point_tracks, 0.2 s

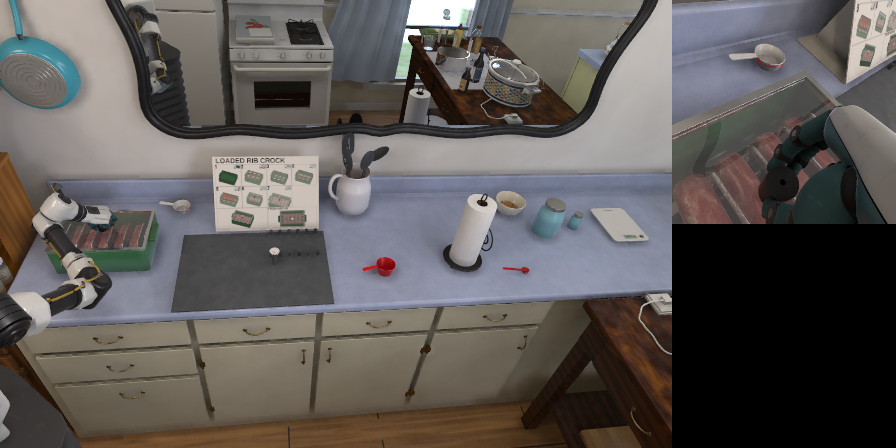R -846 6 1672, -22 56 80, 81 -35 47, 20, tips 14 28 124, 24 62 126, 7 64 125, -10 43 56, -22 41 51. Base. Camera 1312, 7 -74 -66
0: (94.7, 205.1, 1.576)
1: (95.3, 226.6, 1.663)
2: (107.0, 222.7, 1.681)
3: (0.014, 0.028, 0.124)
4: (0.024, 0.062, 0.126)
5: (0.007, 0.064, 0.125)
6: (-0.010, 0.043, 0.056)
7: (-0.022, 0.041, 0.051)
base: (0.000, 0.000, 0.000)

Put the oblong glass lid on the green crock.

0: (94.1, 205.2, 1.575)
1: (96.8, 226.0, 1.665)
2: (104.3, 223.5, 1.677)
3: (0.018, 0.051, 0.117)
4: (0.022, 0.050, 0.122)
5: (0.006, 0.053, 0.120)
7: (-0.021, 0.041, 0.052)
